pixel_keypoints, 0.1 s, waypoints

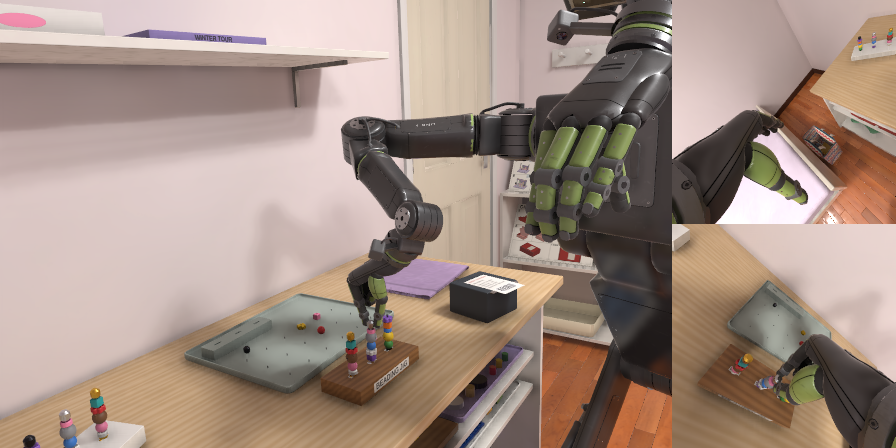R 62 179 983, 7 97 23, -78 -9 62, 3, tips 12 31 126, 17 54 126, 7 44 71, -10 41 63, -21 41 57. L 220 -12 467, 7 97 22, 84 -18 51, 96, tips 15 12 123, 21 -106 124, 4 -106 125, -13 -107 122, -28 -104 102. Base. Camera 511, -7 -97 -22

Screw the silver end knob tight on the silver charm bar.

R528549500536641501528638498t504503499i499505500m500500499r500500500l499500499 L749272502781465501702497502 B500500501
